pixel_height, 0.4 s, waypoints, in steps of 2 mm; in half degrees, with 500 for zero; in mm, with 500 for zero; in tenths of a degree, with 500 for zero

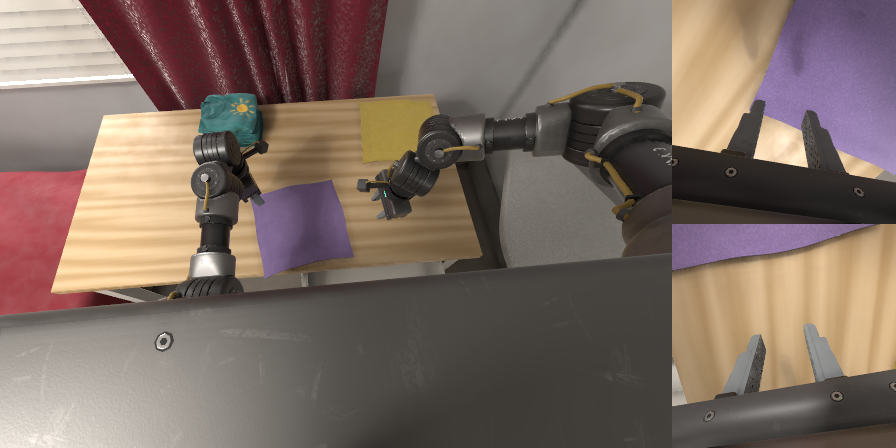R 114 698 358, -21 97 14, -24 -19 95, 40. L -218 704 398, 13 99 6, 50 -2 -86, 39. Base. Camera 1616, 0 91 40, 100 0 0

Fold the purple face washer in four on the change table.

R345184455487500497497 L251191451495520505497 B500500500
